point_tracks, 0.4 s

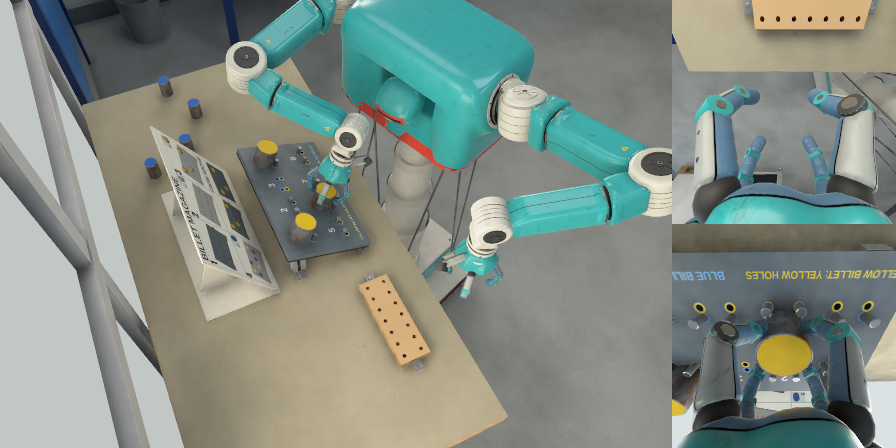R -29 -78 1470, -31 63 71, -31 64 -70, 49, tips 0 -31 123, 31 0 122, 0 31 122, -31 0 123. L 285 111 1222, 0 55 84, -94 -29 19, 70, tips 0 42 123, 42 0 123, 0 -42 123, -42 0 123. Base. Camera 1303, 0 -54 -84
0: (338.6, 159.7, 1.385)
1: (328.1, 184.8, 1.494)
2: (319.4, 200.9, 1.446)
3: (0.000, -0.031, 0.123)
4: (0.031, 0.000, 0.122)
5: (0.000, 0.031, 0.122)
6: (-0.031, 0.000, 0.123)
10: (479.7, 246.2, 1.122)
11: (447.2, 268.5, 1.231)
12: (488.6, 281.4, 1.214)
13: (0.000, 0.042, 0.123)
14: (0.042, 0.000, 0.123)
15: (0.000, -0.042, 0.123)
16: (-0.042, 0.000, 0.123)
base: (0.000, 0.000, 0.000)

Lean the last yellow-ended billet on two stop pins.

0: (340.8, 160.0, 1.390)
1: (329.9, 185.6, 1.498)
2: (321.8, 200.5, 1.453)
3: (0.000, -0.032, 0.123)
4: (0.032, 0.000, 0.122)
5: (0.000, 0.032, 0.122)
6: (-0.033, 0.000, 0.123)
10: (479.8, 245.9, 1.122)
11: (447.4, 268.3, 1.231)
12: (488.6, 281.2, 1.214)
